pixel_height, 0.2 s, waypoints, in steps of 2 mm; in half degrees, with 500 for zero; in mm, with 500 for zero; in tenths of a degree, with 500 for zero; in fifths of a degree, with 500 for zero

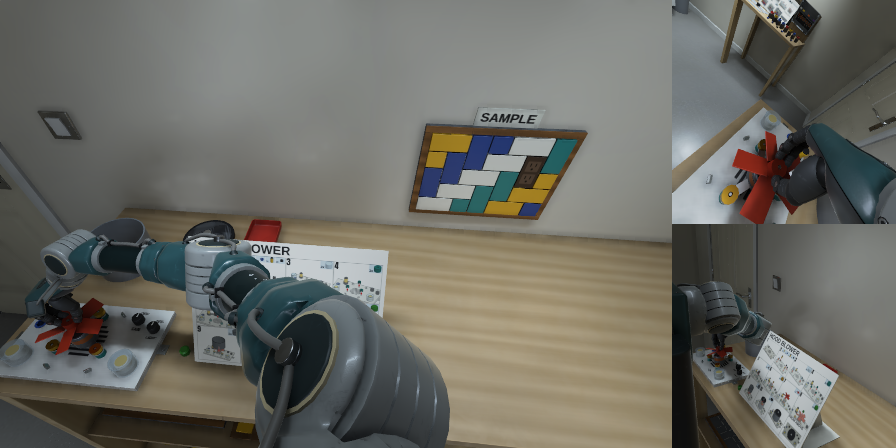R -590 640 379, -2 100 -1, -100 -2 -1, 19, tips 15 30 124, 24 65 125, 6 63 124, -11 43 56, -22 42 51. Base. Head -83 43. Camera 1629, 0 68 73, 100 0 0

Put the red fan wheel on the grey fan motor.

R069318492500500500485t502510497i499493498m500498499r500500500l501500500 B500500500 E500500
